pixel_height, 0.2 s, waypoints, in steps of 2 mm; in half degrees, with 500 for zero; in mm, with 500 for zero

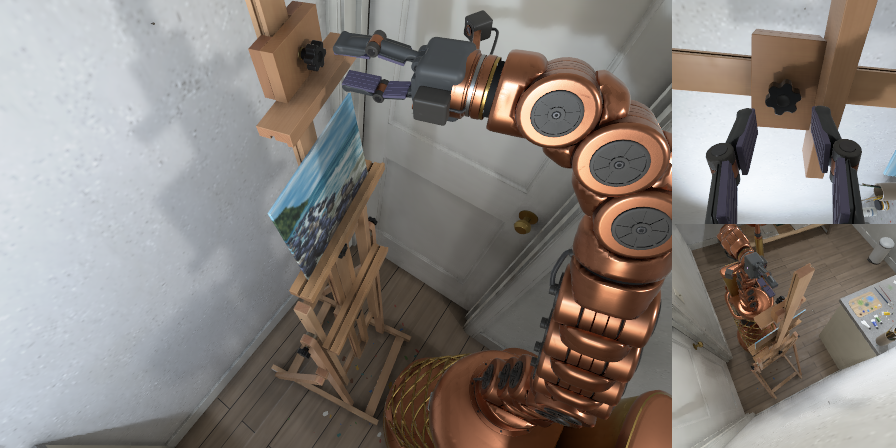R 11 302 390, -89 12 44, 17 98 7, 43. Camera 2033, -2 87 50, 100 3 0

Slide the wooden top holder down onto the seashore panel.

R330057864
